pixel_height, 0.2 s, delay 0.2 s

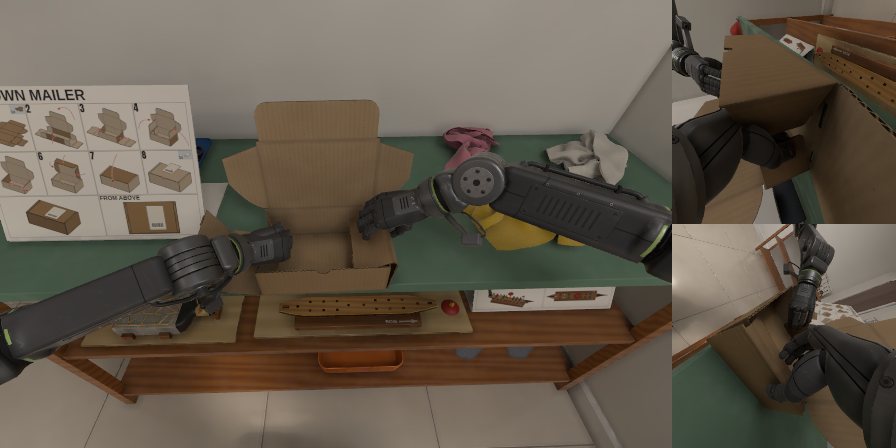R 84 417 386, -16 92 35, -98 -12 -13, 38, tips 13 14 104, 17 65 105, 3 65 105, -11 65 103, -23 67 92. L -118 456 394, -9 60 79, -100 -3 -9, 0, tips 12 -31 104, 16 -43 106, 3 -42 105, -10 -40 101, -24 -40 91. Base. Head -2 45. Camera 488, 0 71 70, 100 0 0

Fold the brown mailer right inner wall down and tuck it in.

R380233069500500500498t500500500i501495499m500501500r500500500l500500500 L276244028501500500500t502483493i500510496m500502499r500501500l500500500 B500500500 E500500
